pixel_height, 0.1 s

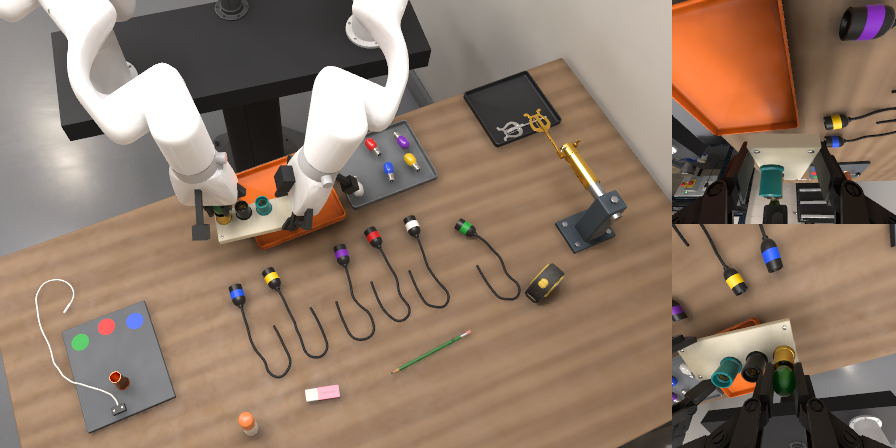R -196 1041 556, 8 100 4, -100 8 1, 21. L -68 1080 572, -37 93 -7, 23 2 -97, 63. Camera 1195, 2 90 45, 100 -2 0

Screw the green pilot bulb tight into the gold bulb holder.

R216203155504559503493 L288206116500499501490
